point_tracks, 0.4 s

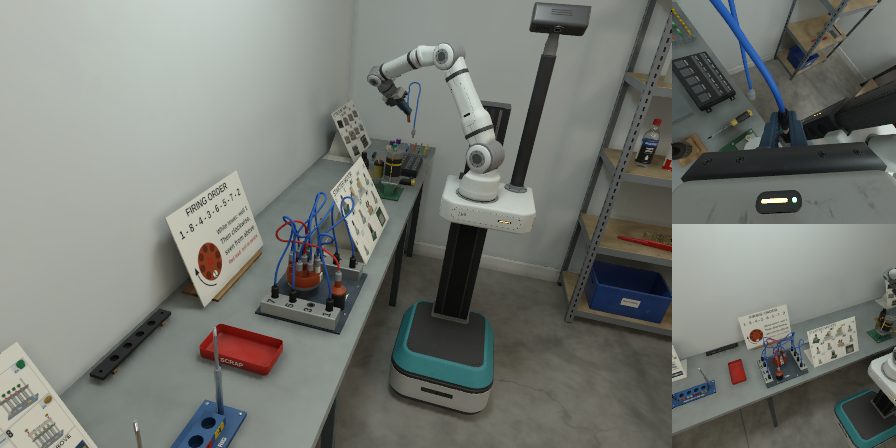R 328 -519 2186, 67 56 48, 58 1 -82, 13. Base. Camera 1716, 6 -89 -45
0: (390.4, 91.6, 2.127)
1: (404.1, 110.4, 2.199)
2: (409.1, 109.1, 2.172)
base: (0.000, 0.000, 0.000)

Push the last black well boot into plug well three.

0: (390.4, 91.6, 2.127)
1: (405.0, 110.1, 2.193)
2: (408.1, 109.3, 2.177)
base: (0.065, 0.000, 0.000)
